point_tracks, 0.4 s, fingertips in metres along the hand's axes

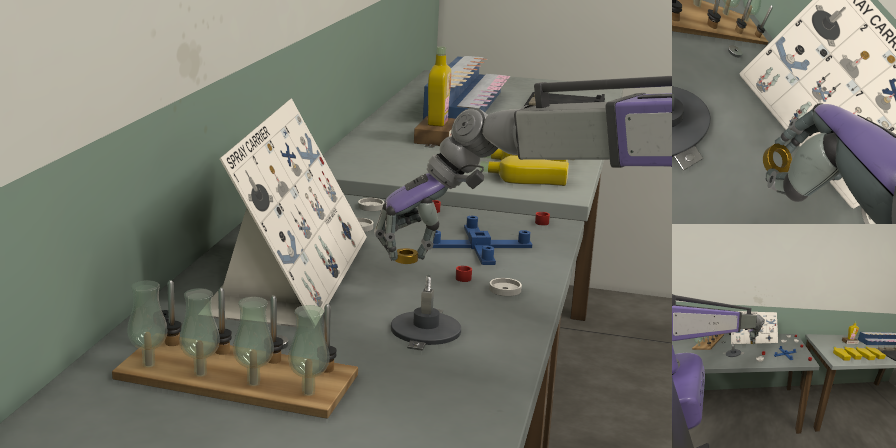R 117 45 1829, -2 94 33, -100 0 -6, 31, tips 15 23 122, 24 68 123, 5 68 123, -8 28 65, -17 31 57. Base. Camera 720, 2 -94 -33
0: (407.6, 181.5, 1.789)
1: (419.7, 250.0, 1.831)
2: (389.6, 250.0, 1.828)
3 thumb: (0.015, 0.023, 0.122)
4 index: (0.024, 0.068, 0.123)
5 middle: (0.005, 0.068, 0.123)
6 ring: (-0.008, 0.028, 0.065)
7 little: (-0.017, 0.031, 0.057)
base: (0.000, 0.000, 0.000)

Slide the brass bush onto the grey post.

0: (422.5, 174.4, 1.686)
1: (430.5, 247.2, 1.726)
2: (407.9, 247.2, 1.724)
3 thumb: (0.017, 0.044, 0.115)
4 index: (0.022, 0.056, 0.120)
5 middle: (0.005, 0.058, 0.119)
6 ring: (-0.008, 0.029, 0.063)
